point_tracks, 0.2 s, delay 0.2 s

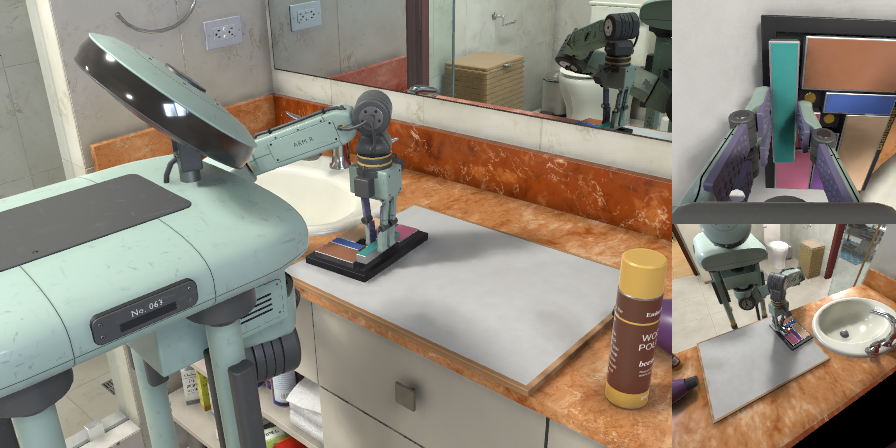R 80 26 1380, 6 91 42, -80 -21 57, 22. Base. Camera 673, -6 -91 -42
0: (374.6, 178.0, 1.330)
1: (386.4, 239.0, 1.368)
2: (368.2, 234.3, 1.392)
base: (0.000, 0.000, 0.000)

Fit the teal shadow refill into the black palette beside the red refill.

0: (373.7, 178.9, 1.330)
1: (383.1, 239.6, 1.370)
2: (368.8, 235.4, 1.390)
